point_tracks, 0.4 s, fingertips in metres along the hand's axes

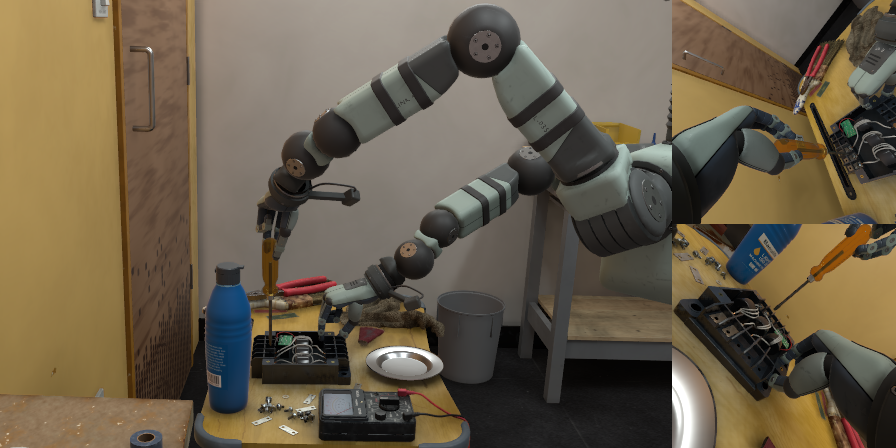R -12 198 1338, -34 92 21, -93 -30 -22, 7, tips 13 25 104, 13 51 106, 6 38 53, -9 36 46. L -99 41 1216, -21 95 24, 33 30 -90, 16, tips 13 -24 104, 20 -51 105, 6 -55 105, -9 -36 47. Camera 566, 3 -97 -26
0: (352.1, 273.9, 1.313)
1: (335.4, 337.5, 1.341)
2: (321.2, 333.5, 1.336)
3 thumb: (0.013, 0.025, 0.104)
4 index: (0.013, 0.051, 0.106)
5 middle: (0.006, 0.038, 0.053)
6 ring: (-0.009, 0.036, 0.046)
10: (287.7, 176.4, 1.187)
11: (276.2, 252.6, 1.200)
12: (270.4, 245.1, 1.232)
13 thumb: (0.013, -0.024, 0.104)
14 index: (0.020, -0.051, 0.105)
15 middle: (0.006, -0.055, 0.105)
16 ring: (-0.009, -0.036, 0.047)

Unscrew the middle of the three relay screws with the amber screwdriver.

0: (352.1, 275.5, 1.314)
1: (333.6, 338.5, 1.342)
2: (323.0, 335.4, 1.338)
3 thumb: (0.017, 0.045, 0.097)
4 index: (0.018, 0.026, 0.094)
5 middle: (0.005, 0.038, 0.053)
10: (284.4, 182.3, 1.177)
11: (270.2, 255.9, 1.204)
12: (272.4, 251.5, 1.224)
13 thumb: (0.014, -0.042, 0.098)
14 index: (0.019, -0.047, 0.104)
15 middle: (0.004, -0.042, 0.100)
